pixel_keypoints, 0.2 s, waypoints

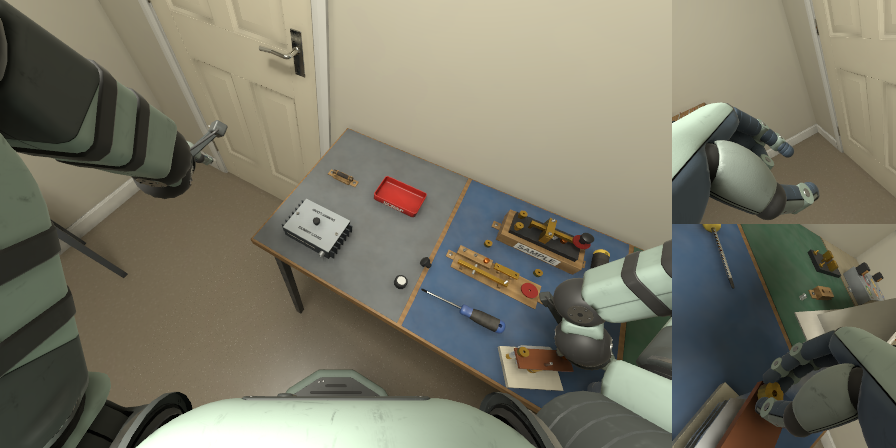R 478 266 614, 0 52 86, 100 5 -3, 11, tips 12 27 104, 21 49 105, 6 52 105, -8 36 47. L -263 -136 574, 19 -1 98, 81 57 -15, 18, tips 13 -18 105, 13 -61 106, 6 -37 62, -9 -34 55. Base. Head 0 58. Camera 746, 0 -53 -85

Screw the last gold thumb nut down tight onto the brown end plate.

R776676499725688502735695496t502514496i498493498m499491496r500499501 L314368500372403499355385501t500500500i500499500m500500500r500500500 B500500500 E499499
